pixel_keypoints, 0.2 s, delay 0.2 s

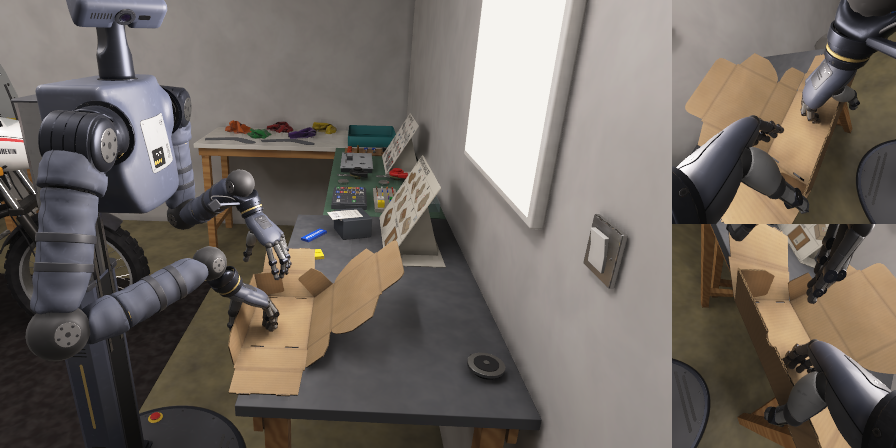R -209 250 1163, -7 94 33, 83 -13 55, 70, tips 15 4 125, 21 89 125, 4 90 125, -12 89 122, -28 91 108. L -193 110 1250, -10 90 42, -79 -33 51, 96, tips 16 12 123, 22 -106 124, 4 -106 125, -13 -105 122, -28 -101 104. Base. Camera 1487, 2 -93 -37

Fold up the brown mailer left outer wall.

R414591504394664500430651504t500500500i500501500m501502502r500500500l500499500 L428521505413571500438592509t499484501i500514501m500516500r500515500l500509504 B500500500
